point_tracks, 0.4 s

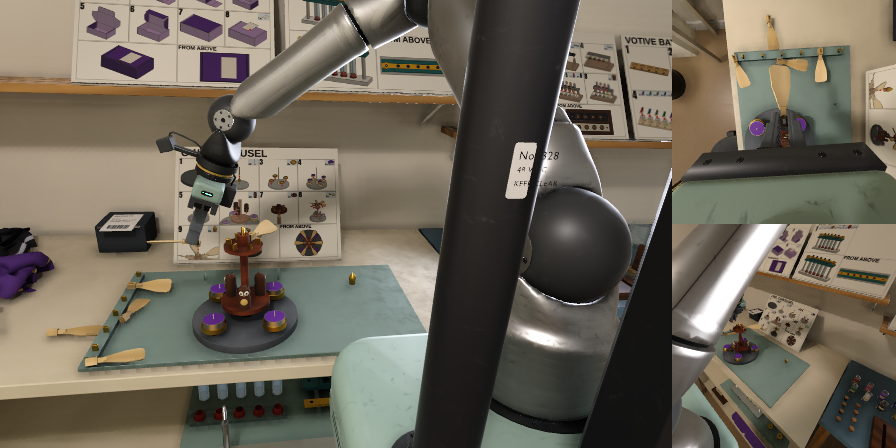R -258 20 767, -39 86 33, -16 -41 90, 11. Camera 1295, 4 -93 -36
0: (212.2, 174.5, 0.727)
1: (191.2, 237.9, 0.753)
2: (193.6, 230.5, 0.780)

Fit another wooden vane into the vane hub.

0: (245.8, 162.6, 0.717)
1: (222.7, 227.4, 0.740)
2: (224.3, 221.6, 0.765)
